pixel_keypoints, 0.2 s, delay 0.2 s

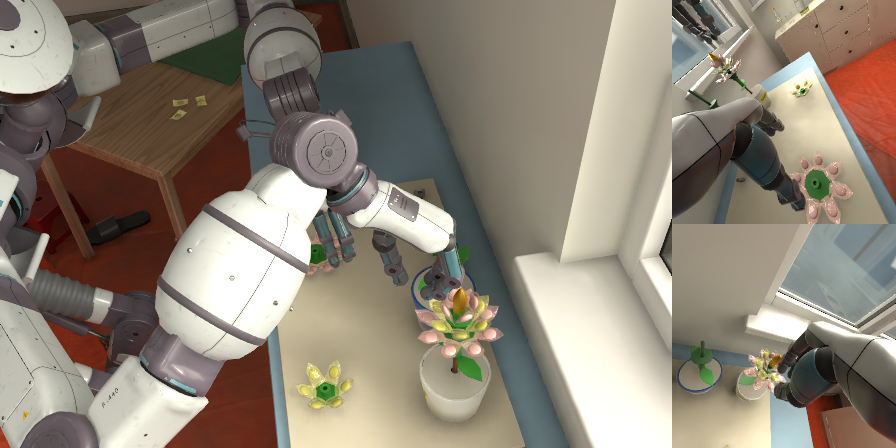R 105 70 1003, 7 69 72, 96 15 -24, 19, tips 21 39 153, 30 77 155, 5 78 155. L -21 15 1364, 13 69 71, -38 -62 68, 114, tips 21 9 153, 30 -125 155, 5 -126 154. Camera 1100, -7 -69 -72

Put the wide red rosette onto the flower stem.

R579483500562573500594581499t500500499i500500500m500500500 L471451544471488539492555543t500500500i500499500m500500500
